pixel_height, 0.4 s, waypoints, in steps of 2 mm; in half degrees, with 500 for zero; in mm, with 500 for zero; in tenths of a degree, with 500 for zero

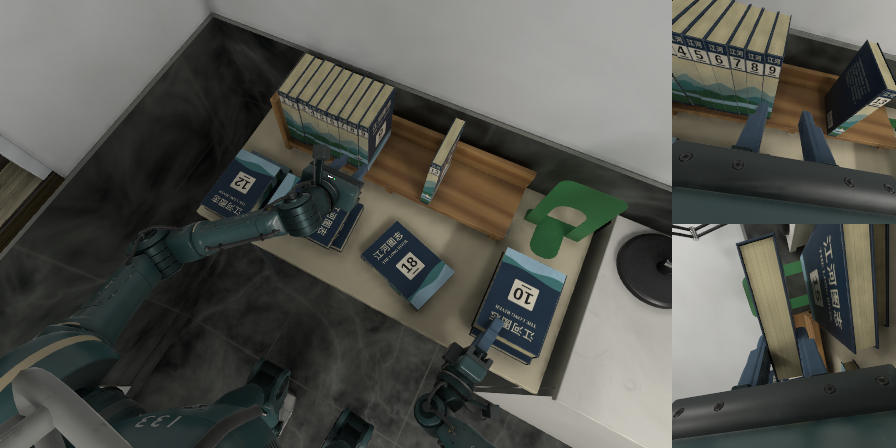R 259 822 108, 63 6 77, -6 100 -3, 30. L -11 714 423, 43 51 75, 87 0 -50, 37. Base. Camera 1695, -6 92 38, 100 7 0

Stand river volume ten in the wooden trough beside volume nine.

R488290486511506535470 L352164491500500500501 B500500500
